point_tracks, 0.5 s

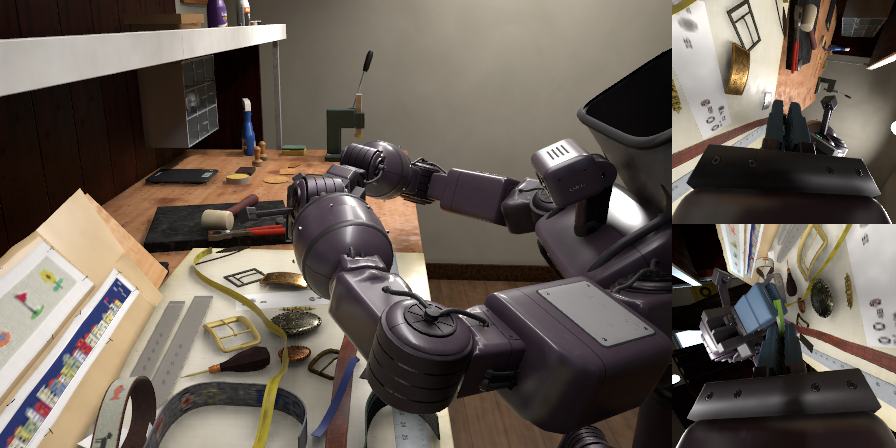R -28 -10 1101, -46 64 -62, 4 71 70, 7. L -75 -6 1082, -29 17 94, 3 -98 19, 7. Camera 532, -1 -95 -32
0: (348.7, 178.5, 1.175)
1: (319.2, 212.4, 1.091)
2: (320.1, 223.0, 1.110)
10: (310.3, 206.3, 0.969)
11: (293.6, 212.2, 1.085)
12: (293.0, 226.9, 1.079)

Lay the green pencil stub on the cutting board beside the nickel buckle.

0: (348.7, 178.5, 1.175)
1: (319.3, 213.7, 1.093)
2: (320.0, 221.7, 1.108)
10: (310.4, 206.3, 0.969)
11: (293.9, 206.5, 1.087)
12: (292.7, 232.7, 1.078)
